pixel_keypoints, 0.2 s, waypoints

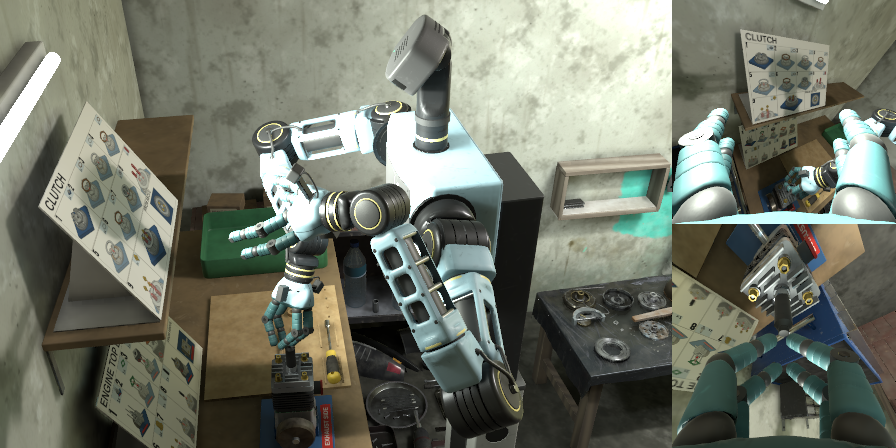R -108 241 1472, -23 96 15, 81 27 -52, 8, tips 19 -14 129, 19 10 129, -19 10 130, -19 -10 130. L -116 -13 1134, -81 3 58, 40 -69 60, 112, tips 19 66 131, 19 -66 131, -19 -66 131, -19 66 131. Base. Camera 1305, -3 -83 -55

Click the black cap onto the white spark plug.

R461583499437658504459673493t500486502i500518502m500517501r500482501 L487481500445445500407530500 B500500500
